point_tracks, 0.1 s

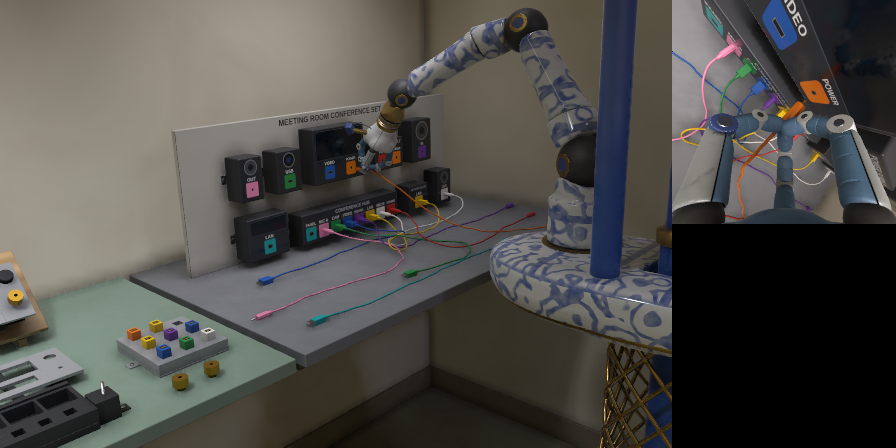R 81 -149 1782, -33 69 64, 39 -52 76, 0, tips 0 -9 134, 4 3 130, -8 6 134. Base. Camera 526, -5 -96 -26
0: (381.3, 133.8, 1.705)
1: (363.3, 169.8, 1.775)
2: (365.9, 166.4, 1.790)
3: (0.000, -0.009, 0.134)
4: (0.004, 0.003, 0.130)
5: (-0.008, 0.006, 0.134)
base: (0.000, 0.000, 0.000)

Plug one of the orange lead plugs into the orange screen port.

0: (381.3, 133.6, 1.705)
1: (363.3, 169.7, 1.775)
2: (365.9, 166.2, 1.790)
3: (0.000, 0.002, 0.126)
4: (-0.006, -0.003, 0.123)
5: (0.007, -0.004, 0.121)
